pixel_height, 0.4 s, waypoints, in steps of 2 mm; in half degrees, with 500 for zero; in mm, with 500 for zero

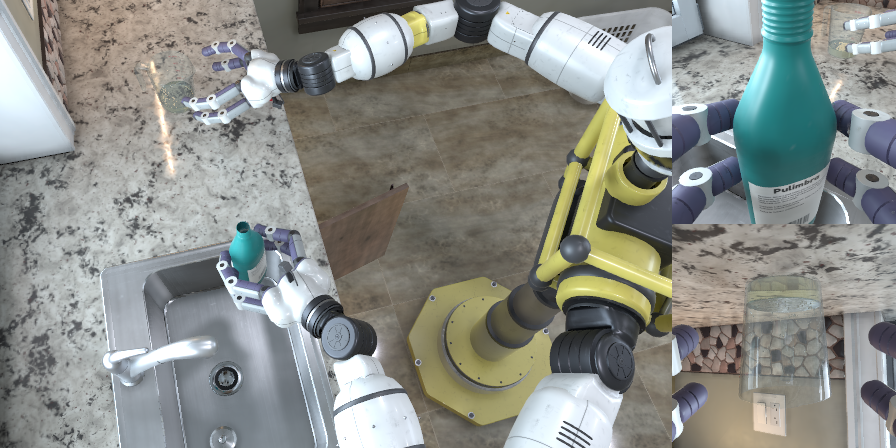R -276 1311 1044, -90 39 18, -20 0 -98, 150, tips 30 -88 235, 29 88 235, -29 87 235, -29 -88 235. L -118 1238 512, -64 37 67, 72 1 69, 69, tips 30 49 234, 29 -46 233, -29 -49 234, -29 51 235. Camera 2199, 6 90 43, 100 -7 0

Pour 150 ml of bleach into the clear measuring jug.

R194083438500500500492t500507500i500496500m500497500r500504500 L247252481500500500486t500471493i500536489m500540489r500459488
